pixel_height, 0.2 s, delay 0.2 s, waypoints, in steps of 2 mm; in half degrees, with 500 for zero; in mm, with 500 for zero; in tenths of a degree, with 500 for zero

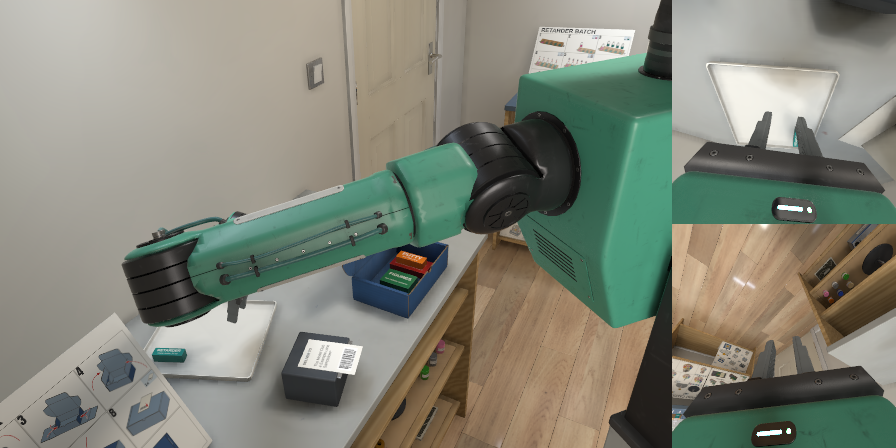R 576 710 1106, -12 92 36, -95 0 -31, 26. L -266 715 858, -27 96 7, -25 0 -97, 36. Base. Camera 1649, -4 52 86, 100 7 0

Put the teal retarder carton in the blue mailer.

R587223469 L183320459501486500500 B500500500
